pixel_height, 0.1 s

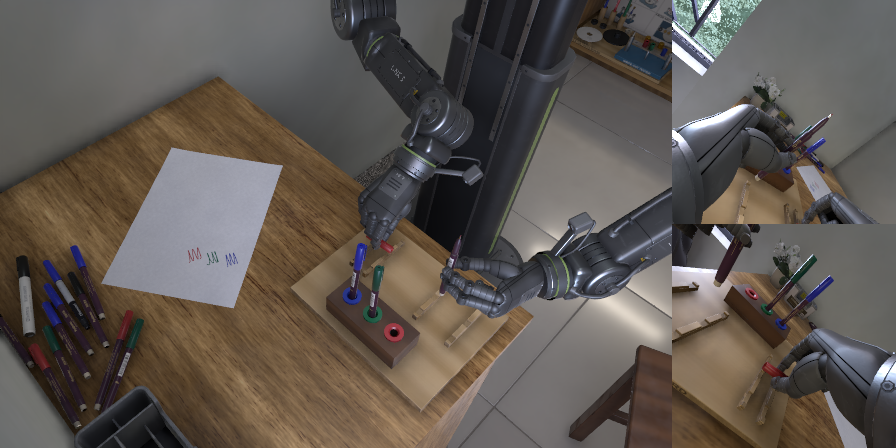R 84 714 521, -15 98 -11, -65 -18 -73, 1, tips 13 29 104, 14 48 106, 6 38 53, -8 34 48, -18 34 43. L 167 633 415, -92 1 40, 40 3 92, 5, tips 12 -30 105, 19 -49 105, 5 -48 106, -8 -36 47, -18 -35 43. Base. Camera 763, 2 79 61, 100 -2 0

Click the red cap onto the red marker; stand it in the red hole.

R381228078503475523499t501509497i501490497m500500500r500500500l500500500 L452269130500500500495t500491497i499504499m500506498r500501500l500500500 B500500500
